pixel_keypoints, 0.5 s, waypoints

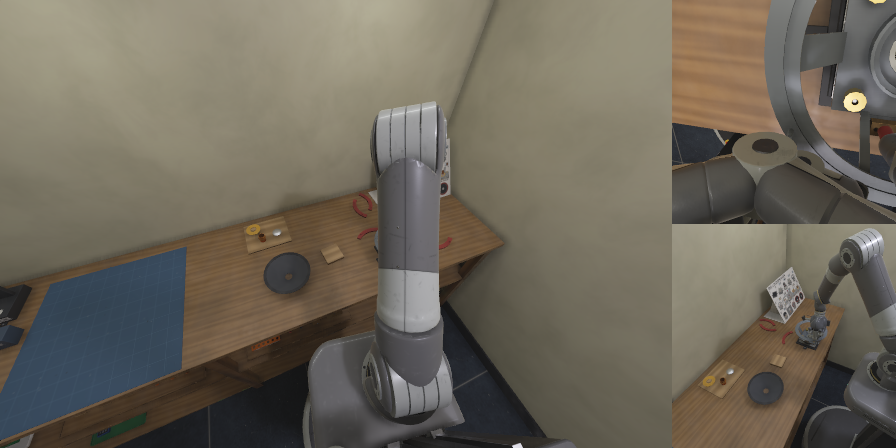R 207 141 884, -16 77 62, 92 -12 38, 34, tips 0 29 122, 30 -54 62, 0 87 178, -30 -55 58. Base. Camera 864, 0 -66 -75

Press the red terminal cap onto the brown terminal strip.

R561522511547557514554554507t500500502i500501500m500496500r500501500 B500500500
